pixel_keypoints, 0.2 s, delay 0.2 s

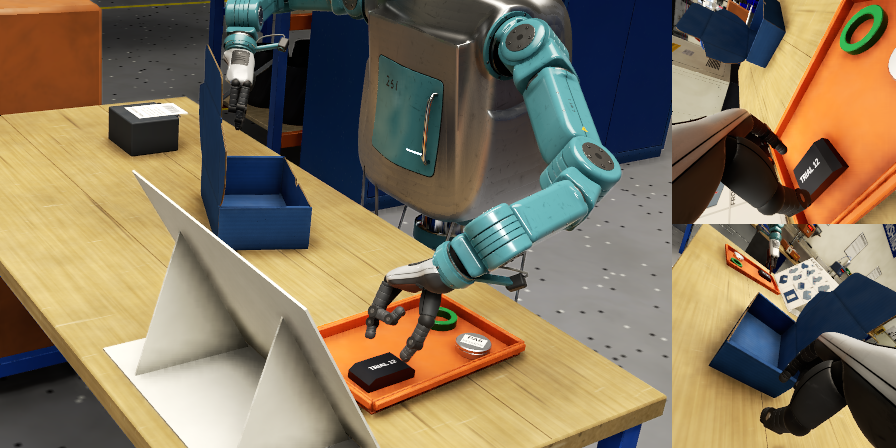R -190 -205 2022, -9 96 28, -1 28 -96, 24, tips 15 19 124, 15 74 125, 6 44 74. L 73 161 1411, -39 92 11, 66 36 -66, 35, tips 15 -12 124, 15 -81 125, 6 -44 74. Base. Camera 765, 9 -91 -40

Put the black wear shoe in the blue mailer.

R408254500405341499402347501t500500500i500500500m500500500 L581590512562721510533692512t500500500i500500500m500500500 B500500500
